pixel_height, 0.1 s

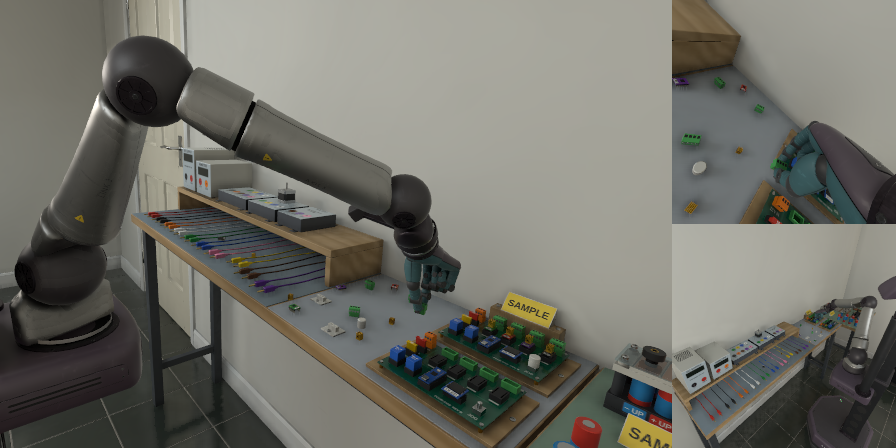R 169 305 669, 3 100 4, 65 -5 76, 0, tips 15 37 124, 16 58 125, 7 45 62, -11 43 56, -22 42 51. Base. Camera 375, 1 24 97, 100 -6 0

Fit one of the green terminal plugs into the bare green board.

R442319067500515500500t505526488i505474487m500500500r500500500l500500500 B500500500
